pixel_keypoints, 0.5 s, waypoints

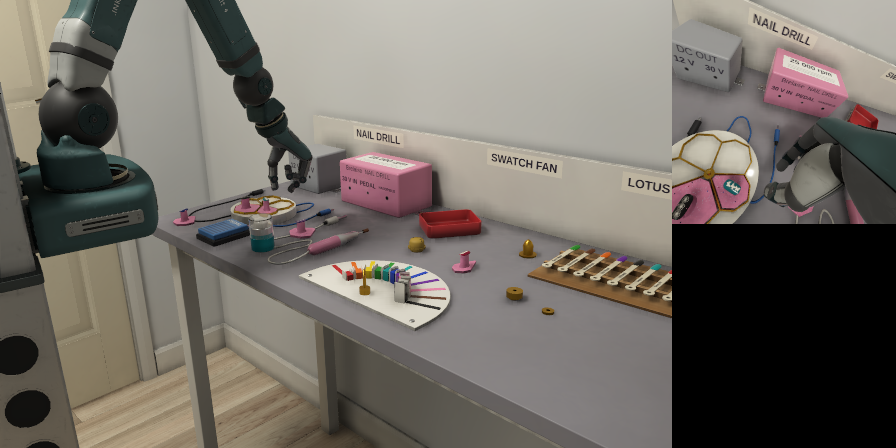R -110 -81 1385, -27 85 45, 93 11 35, 9, tips 15 30 125, 16 64 126, 6 44 73. Base. Camera 1273, -5 -94 -34

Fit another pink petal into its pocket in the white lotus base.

R505356483486442443498445454t500499500i500500500m500500500
